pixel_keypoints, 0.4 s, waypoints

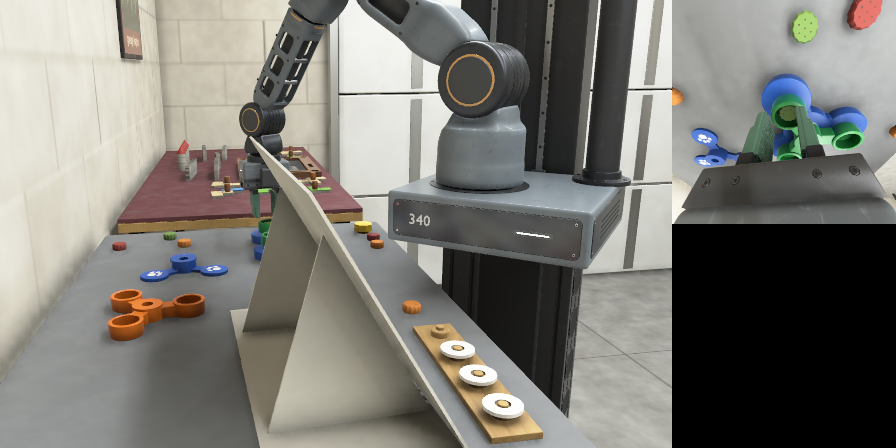R -147 -29 1279, 1 97 24, 95 -8 31, 30. Base. Camera 360, -1 -97 -25

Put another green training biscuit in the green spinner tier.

R397383522382467518410470494 B500500500
